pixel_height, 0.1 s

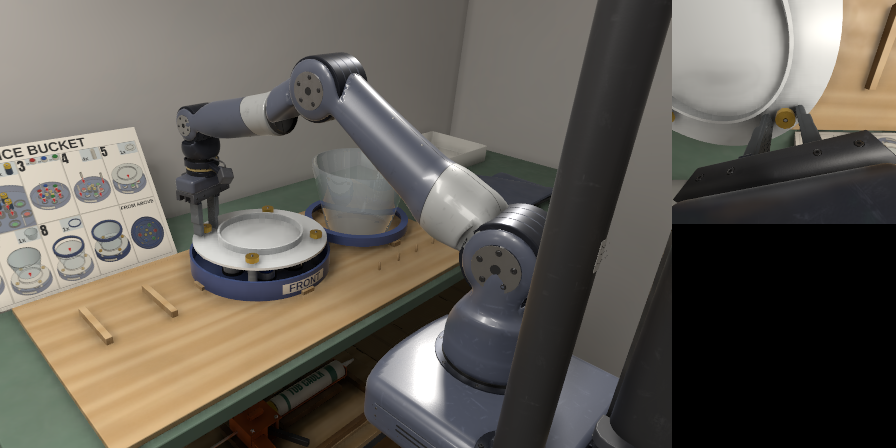R -255 486 1003, 0 100 -1, -47 -1 -88, 36. Base. Camera 583, 2 42 91, 100 -4 0

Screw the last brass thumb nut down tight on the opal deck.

R205225097500500500505 B500500500
